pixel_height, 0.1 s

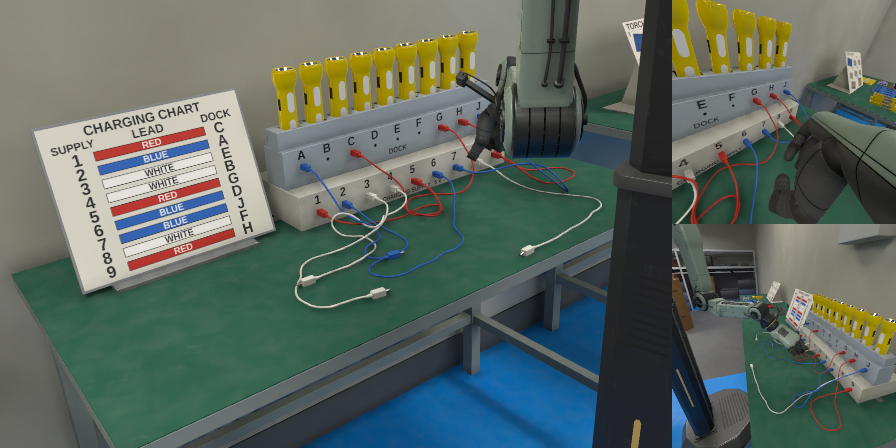R 266 478 1408, -38 90 21, 47 0 88, 12, tips 22 34 128, 23 78 130, 8 52 89, -13 48 80. Base. Camera 599, -3 40 92, 100 7 0

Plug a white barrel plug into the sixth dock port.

R485158123500481500500i500500500m500500500r500500500 B500500500
